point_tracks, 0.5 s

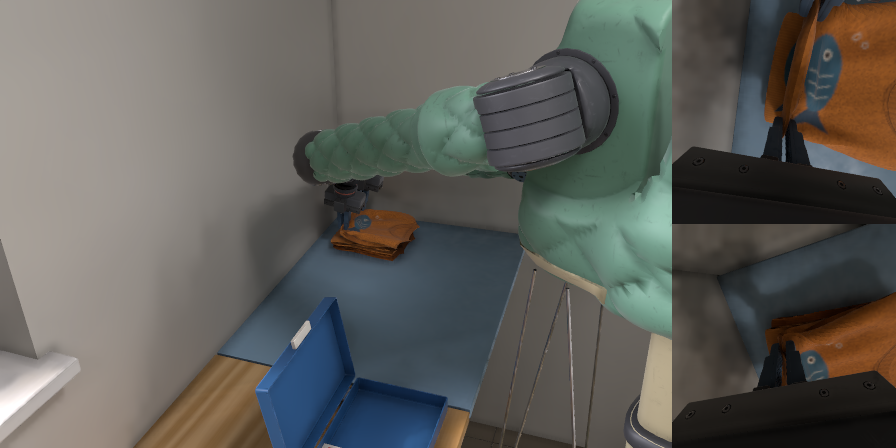R 77 -58 2145, -9 85 52, 92 27 -29, 8. L 23 1 2033, -3 77 63, 92 27 -29, 6. Base. Camera 1008, -5 -89 -45
0: (364.1, 170.3, 2.083)
1: (355.6, 203.3, 2.149)
2: (363.8, 205.7, 2.141)
10: (344.2, 190.9, 1.957)
11: (346.7, 224.7, 2.029)
12: (338.5, 222.2, 2.037)
base: (0.000, 0.000, 0.000)

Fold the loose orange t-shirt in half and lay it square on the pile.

0: (363.2, 171.3, 2.085)
1: (354.4, 204.0, 2.152)
2: (362.7, 206.5, 2.144)
10: (343.8, 192.0, 1.959)
11: (346.0, 225.5, 2.032)
12: (337.5, 222.9, 2.039)
